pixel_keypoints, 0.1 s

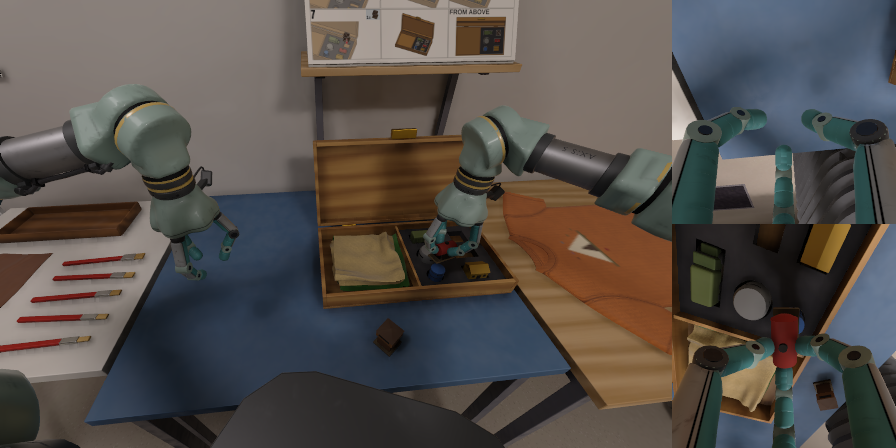R 225 46 571, -7 75 66, -9 65 -76, 23, tips 0 -19 146, 18 10 146, -16 9 145. L -231 64 480, 0 76 65, 88 -31 36, 39, tips 0 28 146, 24 -14 146, -24 -14 147. Base. Head 15 40. Camera 519, 0 -76 -65

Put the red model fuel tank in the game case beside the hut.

R647449565624509548624521571t500506497i490494495m507496497 L346471500t500499500i500500500m500500500 B500500500
